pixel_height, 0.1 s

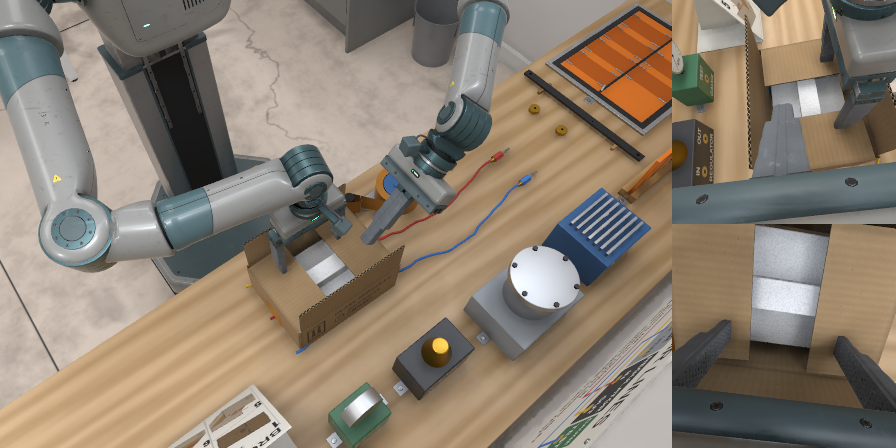R -37 941 487, 0 100 0, -81 0 -59, 120. L 77 846 464, -54 74 -40, -60 0 80, 0. Base. Camera 1053, 1 87 50, 100 -2 0

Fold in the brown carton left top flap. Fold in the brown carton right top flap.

R309248110501500499500 L375238229499500501501 B500500500
